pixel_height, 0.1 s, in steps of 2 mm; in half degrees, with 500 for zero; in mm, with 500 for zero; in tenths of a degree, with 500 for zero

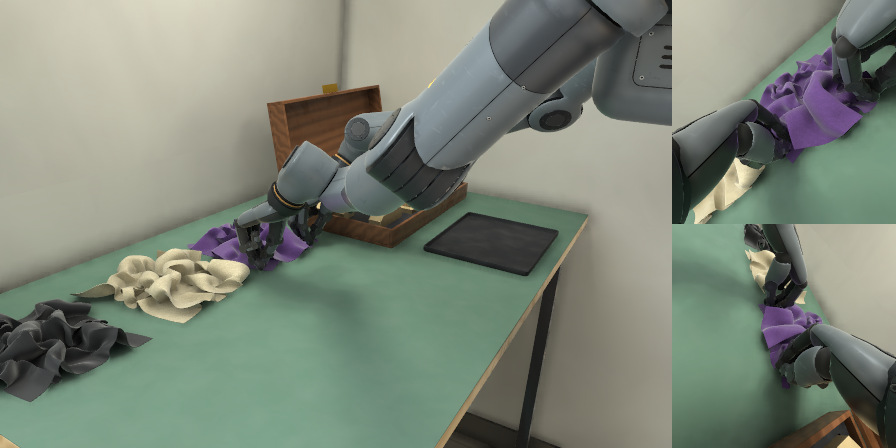R -27 428 1091, -1 100 0, -94 -1 -34, 0, tips 16 55 119, 25 59 125, 6 60 122, -14 43 56. L -114 429 966, 0 100 0, 85 0 -53, 0, tips 18 -52 120, 25 -61 123, 6 -47 122, -14 -43 56. Base. Camera 1224, 1 34 94, 100 -4 0

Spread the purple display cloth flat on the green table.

R314238396500500499500t505517491i499487495m500495497r500500500 L264263396499500499500t502482490i499510497m500509495r500500500 B500500500
